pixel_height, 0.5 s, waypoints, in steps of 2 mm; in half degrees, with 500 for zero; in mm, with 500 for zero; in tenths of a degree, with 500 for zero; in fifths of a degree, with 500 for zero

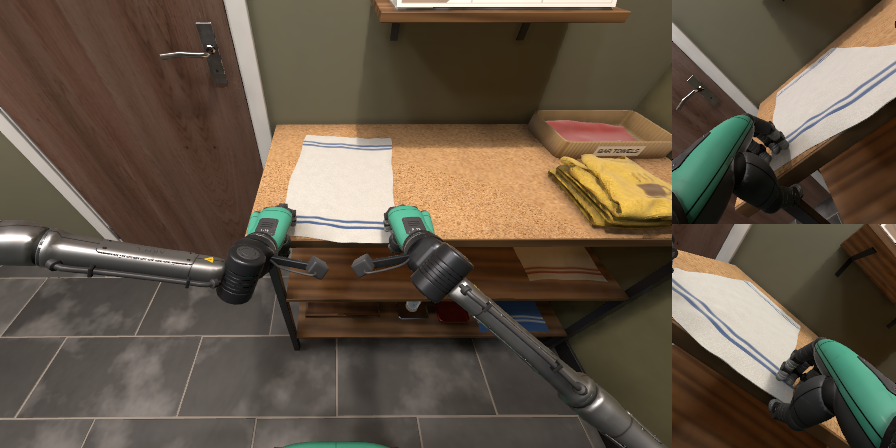R 117 449 375, -1 91 41, -6 -41 91, 26, tips 15 27 124, 21 66 126, 4 69 125, -12 64 122, -28 64 109. L -102 455 379, 3 91 42, -7 42 -90, 49, tips 15 -16 125, 21 -79 126, 4 -81 126, -13 -74 122, -28 -90 109. Base. Head 0 38. Camera 1255, 0 74 68, 100 0 0

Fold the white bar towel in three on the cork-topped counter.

R391238404499500500480t500509500i500487499m500490500r500490500l500490500 L287238401500500500484t500493500i500510500m500510500r500510500l500500500 B500500500
